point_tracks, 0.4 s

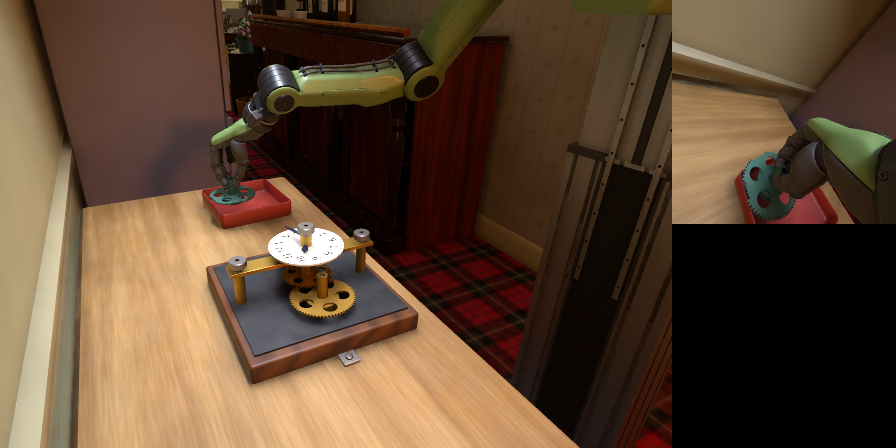R -217 -91 935, -5 89 46, -92 -23 33, 6, tips 16 36 124, 24 58 125, 6 55 125, -10 42 56. Base. Camera 430, 1 -90 -44
0: (227.3, 122.1, 0.880)
1: (235.8, 180.4, 0.931)
2: (225.4, 178.0, 0.939)
3: (0.016, 0.036, 0.124)
4: (0.024, 0.058, 0.125)
5: (0.006, 0.055, 0.125)
6: (-0.010, 0.042, 0.056)
base: (0.000, 0.000, 0.000)

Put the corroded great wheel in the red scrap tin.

0: (227.3, 121.5, 0.877)
1: (234.6, 179.7, 0.930)
2: (226.5, 177.8, 0.936)
3: (0.015, 0.051, 0.118)
4: (0.022, 0.050, 0.123)
5: (0.006, 0.048, 0.122)
6: (-0.010, 0.043, 0.056)
base: (0.000, 0.000, -0.092)
